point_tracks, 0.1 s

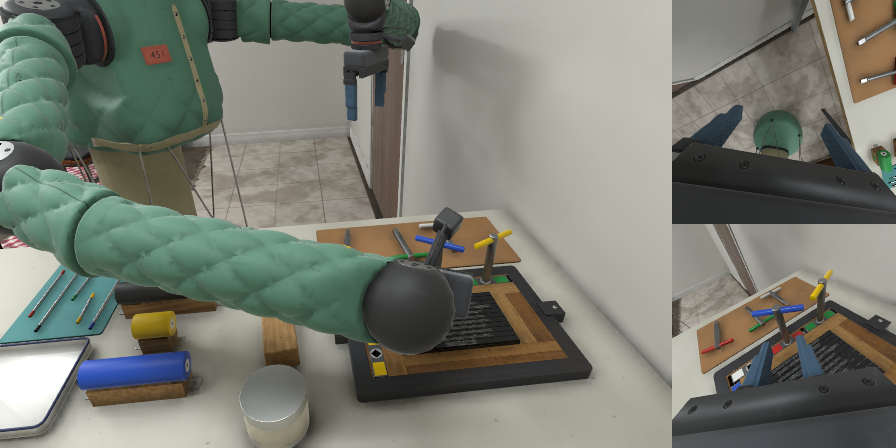R 138 71 588, 34 -3 94, 93 16 -33, 34. L 67 -256 898, 4 85 52, -55 45 -70, 110. Camera 432, -4 -86 -52
0: (419.3, 287.8, 0.475)
1: (412.6, 269.2, 0.597)
2: (450.4, 276.6, 0.580)
10: (365.6, 47.2, 0.836)
11: (350.0, 114.1, 0.853)
12: (379.6, 99.2, 0.944)

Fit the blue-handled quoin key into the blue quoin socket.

0: (420.3, 286.2, 0.484)
1: (413.5, 268.2, 0.605)
2: (450.7, 275.5, 0.588)
10: (365.5, 47.2, 0.837)
11: (349.9, 114.0, 0.853)
12: (379.5, 99.1, 0.944)
